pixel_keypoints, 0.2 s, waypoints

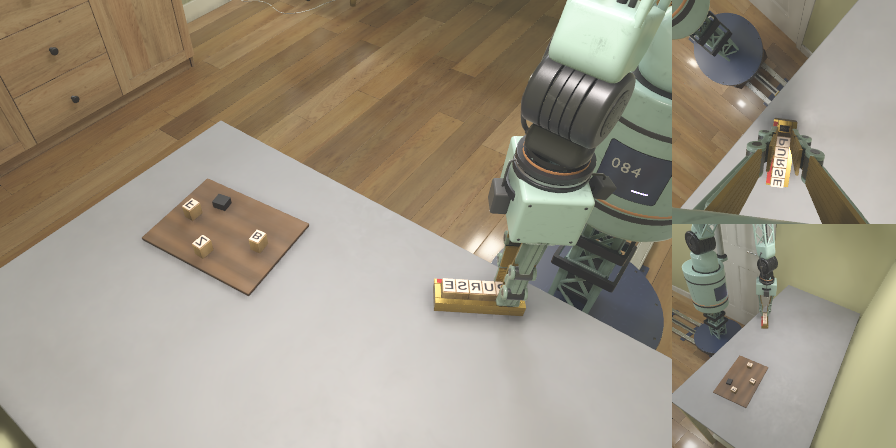R 263 92 827, 2 67 74, -9 74 -67, 25. Base. Camera 730, -2 -67 -74

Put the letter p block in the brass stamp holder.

R689513501668567506672613495 B500500500
